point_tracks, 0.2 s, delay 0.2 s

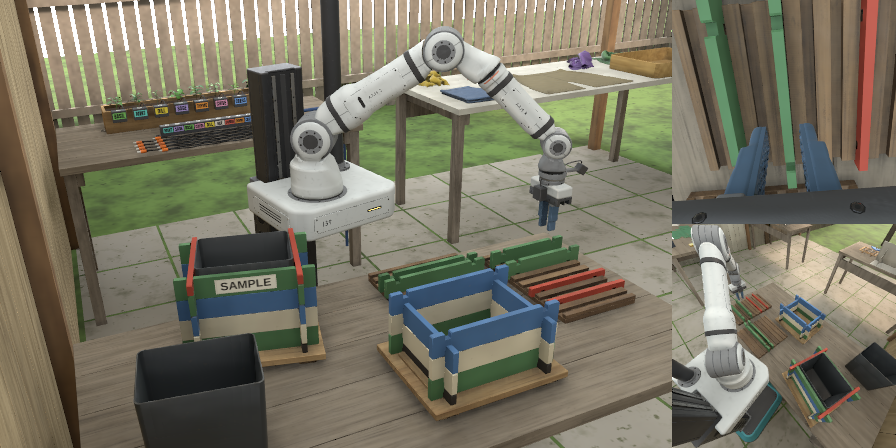R 563 -1 1716, 3 91 42, 38 37 -85, 23. Base. Camera 880, -3 -91 -41
0: (550.6, 180.7, 1.666)
1: (540.6, 219.7, 1.734)
2: (551.3, 225.8, 1.697)
base: (0.000, 0.000, 0.000)

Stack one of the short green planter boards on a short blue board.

0: (548.1, 201.7, 1.690)
1: (538.3, 239.4, 1.758)
2: (548.9, 245.8, 1.721)
